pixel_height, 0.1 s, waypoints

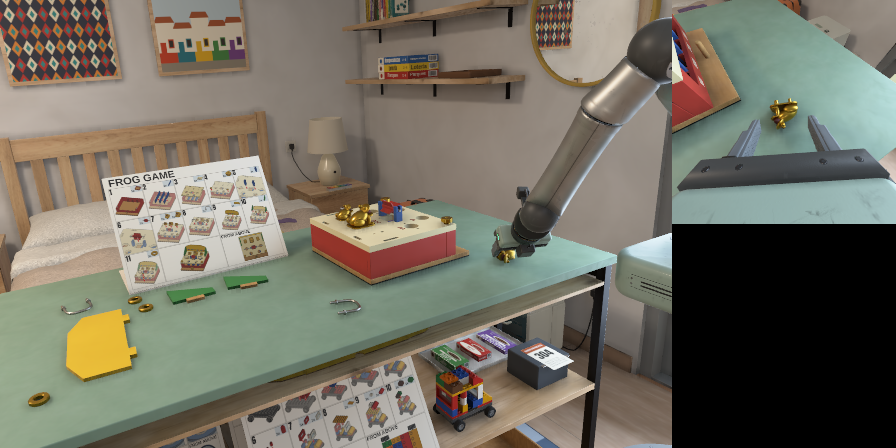R 398 460 1189, 1 64 77, 100 -4 2, 68. Base. Camera 502, -2 29 96, 100 7 0

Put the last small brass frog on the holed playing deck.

R507253023500500500500 B500500500
